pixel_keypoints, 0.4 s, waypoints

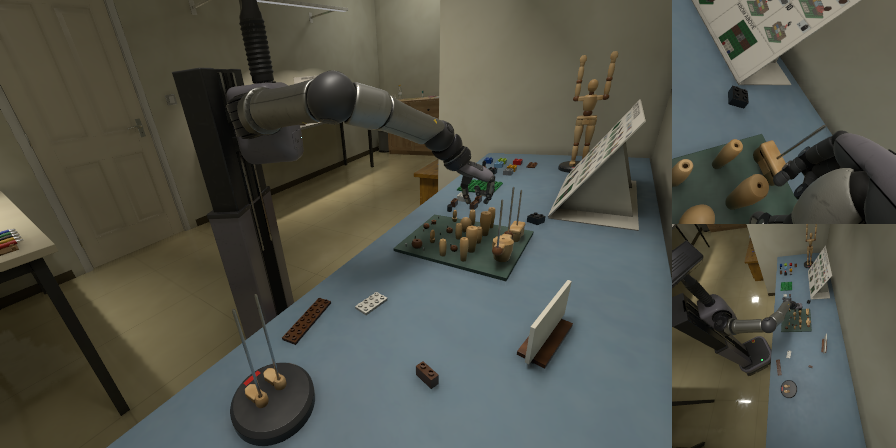R 361 -61 803, 15 85 50, 95 2 -31, 16, tips 13 19 104, 13 59 105, 5 36 62, -9 34 55. Base. Camera 1143, -12 -91 -40

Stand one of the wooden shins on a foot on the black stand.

R659404556649468549660468552t500500500i500500500m500500500r500500500 B500500500
